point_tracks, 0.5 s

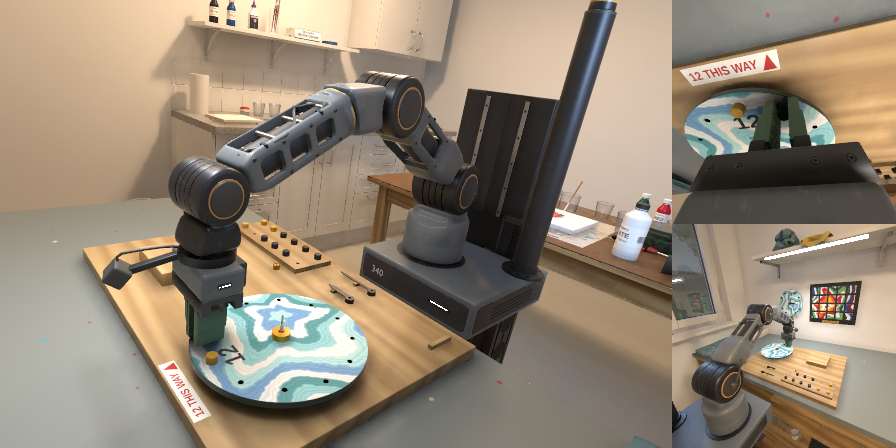R -171 137 557, -13 93 34, -64 -34 69, 14. Base. Camera 393, 12 -93 -33
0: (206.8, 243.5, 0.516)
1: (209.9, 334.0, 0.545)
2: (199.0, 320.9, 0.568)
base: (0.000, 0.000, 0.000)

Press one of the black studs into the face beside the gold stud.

0: (206.6, 239.6, 0.514)
1: (207.7, 327.7, 0.548)
2: (201.2, 320.1, 0.562)
